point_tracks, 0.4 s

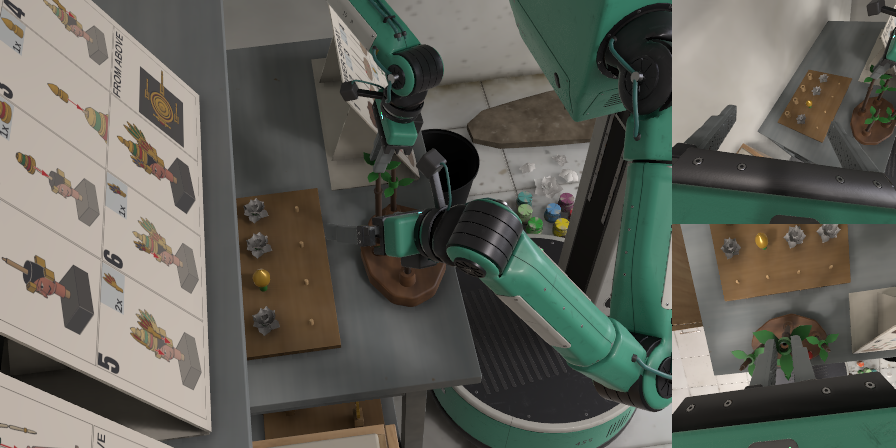R 75 -112 1555, -24 63 74, -16 -78 61, 18. L 44 2 1190, -62 -7 78, 78 -13 61, 110. Camera 1467, -5 -61 -79
0: (397.4, 109.9, 1.466)
1: (379.7, 167.3, 1.543)
2: (375.6, 151.6, 1.566)
10: (430.2, 231.6, 1.096)
11: (403.3, 218.5, 1.230)
12: (329.5, 231.5, 1.151)

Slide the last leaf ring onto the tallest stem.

0: (397.4, 120.6, 1.486)
1: (379.0, 172.9, 1.569)
2: (376.8, 164.6, 1.581)
10: (430.3, 231.3, 1.096)
11: (403.4, 218.4, 1.230)
12: (329.6, 231.2, 1.151)
